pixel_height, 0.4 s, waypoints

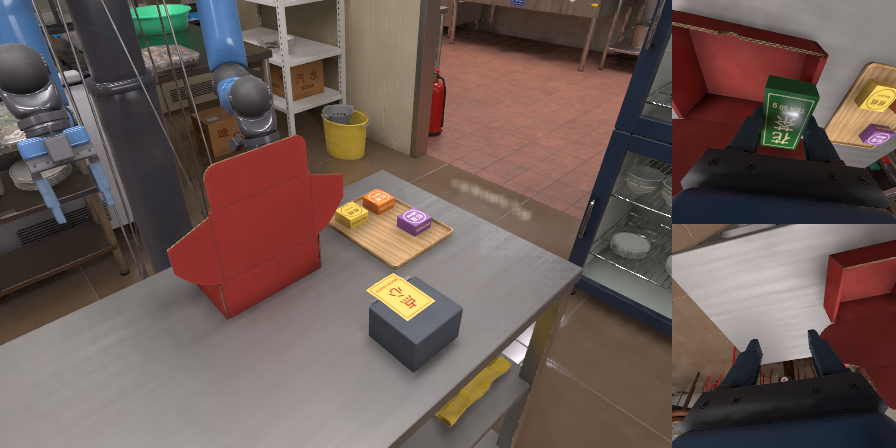R -424 387 616, 26 91 -31, 77 0 64, 65. L -131 498 775, 17 97 -20, 77 -1 64, 54. Base. Camera 635, -2 58 82, 100 3 0

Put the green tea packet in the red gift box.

R084206248 L231230129500500501497 B500500500
